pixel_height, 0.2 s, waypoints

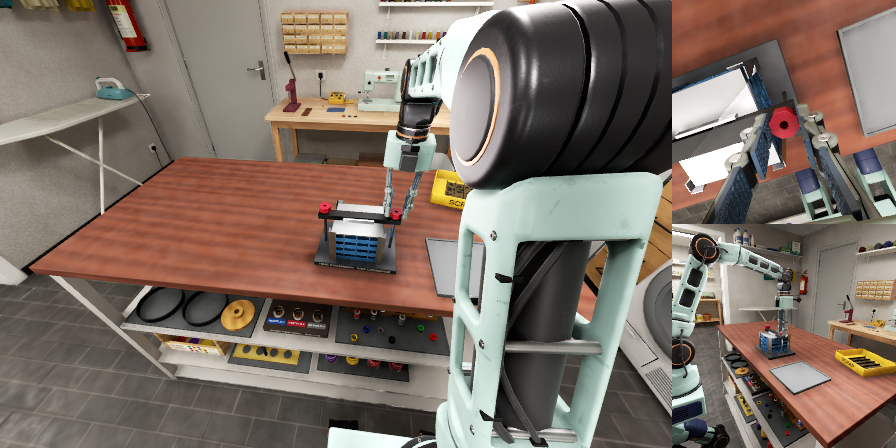R 152 367 496, 0 100 0, 97 0 -23, 29. Base. Head 6 40. Camera 520, 0 64 77, 100 0 0

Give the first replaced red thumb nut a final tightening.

R396208153500502500491 B500500500 E499500
